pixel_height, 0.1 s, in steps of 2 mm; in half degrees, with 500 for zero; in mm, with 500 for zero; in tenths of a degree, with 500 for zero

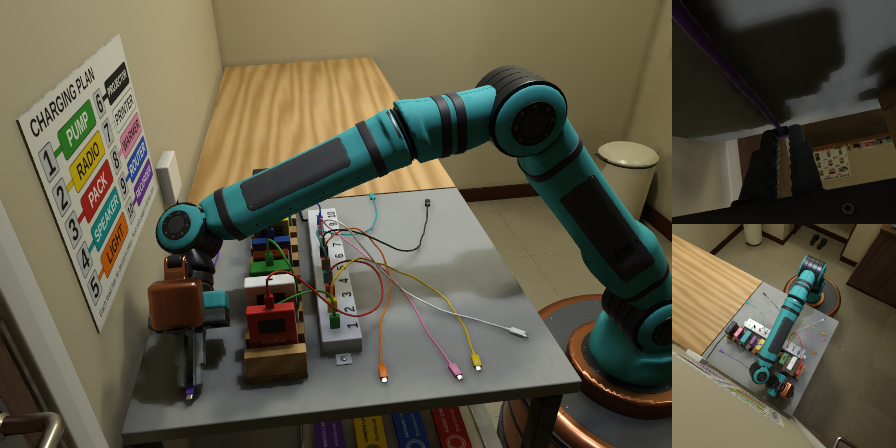R -234 575 517, 8 59 -80, 100 0 10, 11. Base. Camera 1399, -2 53 85, 100 4 0

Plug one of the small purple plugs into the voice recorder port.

R183349440501500500489 B500500500
